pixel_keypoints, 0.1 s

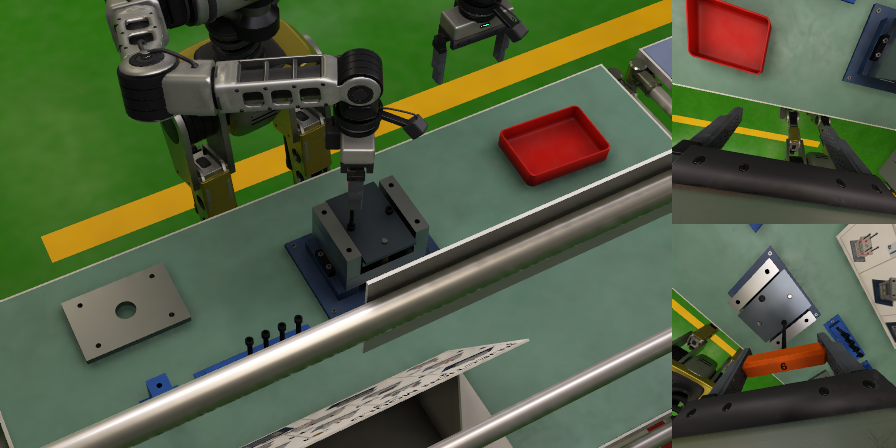R 27 -71 1576, -2 61 79, 1 79 -61, 89. L 224 -269 1766, -2 61 80, -89 36 -29, 110. Base. Camera 2374, 2 -60 -80

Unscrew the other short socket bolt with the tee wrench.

R520347499532396496501461504 L640179500
